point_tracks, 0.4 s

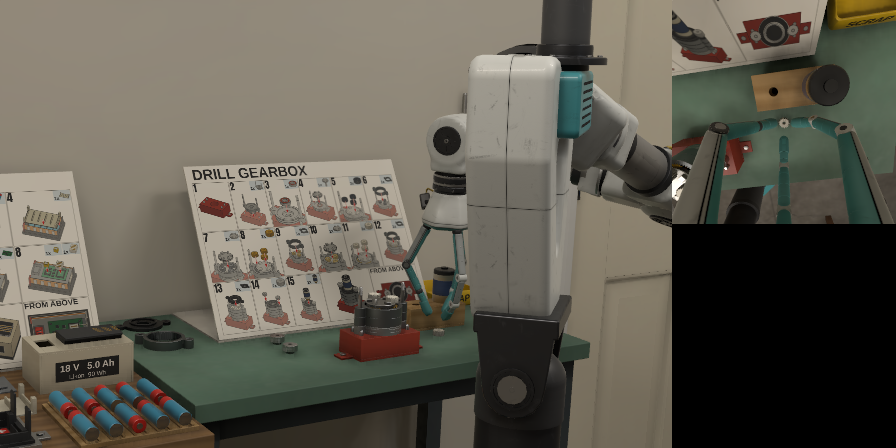R 174 145 1820, -6 97 22, 99 9 -10, 24, tips 0 -18 199, 16 9 200, -16 9 199. Base. Camera 500, 4 -98 -18
0: (445.0, 239.7, 1.794)
1: (425.6, 307.9, 1.822)
2: (452.0, 310.4, 1.818)
3: (0.000, -0.018, 0.199)
4: (0.016, 0.009, 0.200)
5: (-0.016, 0.009, 0.199)
base: (0.000, 0.000, 0.000)

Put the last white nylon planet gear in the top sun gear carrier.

0: (443.4, 256.7, 1.798)
1: (424.0, 324.4, 1.827)
2: (450.4, 326.9, 1.823)
5: (-0.016, 0.010, 0.200)
